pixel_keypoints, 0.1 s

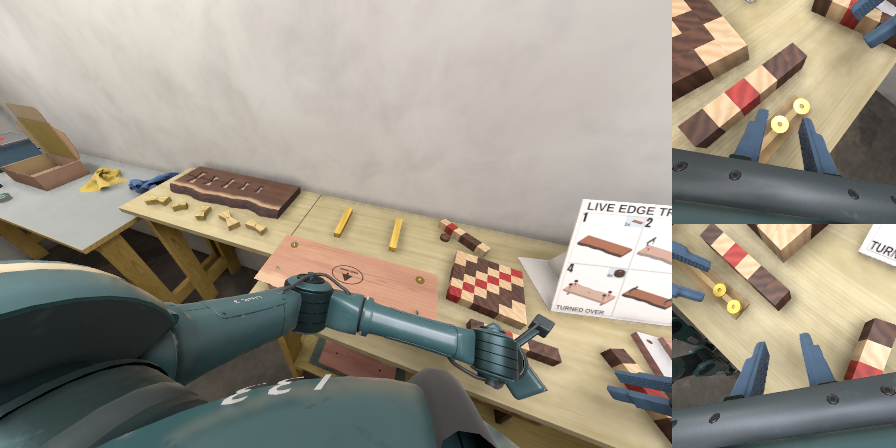R 533 300 415, -30 33 89, 84 -35 41, 36. L 376 289 469, 67 44 60, 21 66 -72, 36. Base. Camera 576, 0 -75 -66

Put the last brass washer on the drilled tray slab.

L665697507688727506667683506 B500500500
